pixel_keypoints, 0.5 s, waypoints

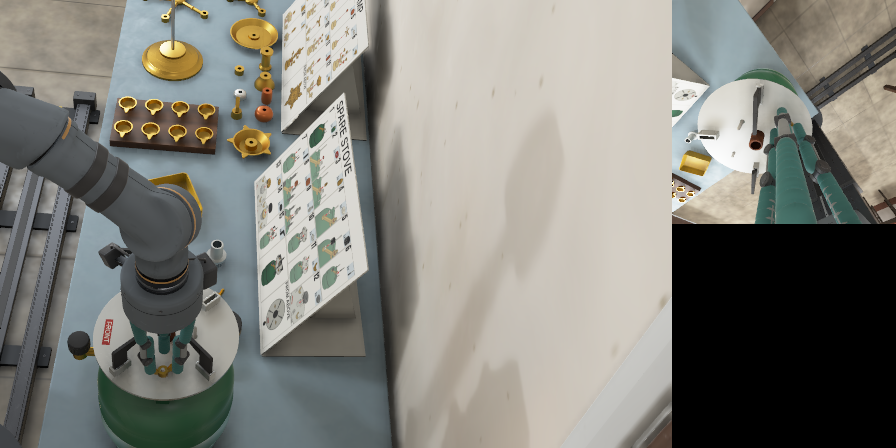R -238 186 1244, -13 64 76, 11 77 -63, 27. Camera 1391, 15 -64 -76

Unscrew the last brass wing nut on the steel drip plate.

R327625500344689496312709504
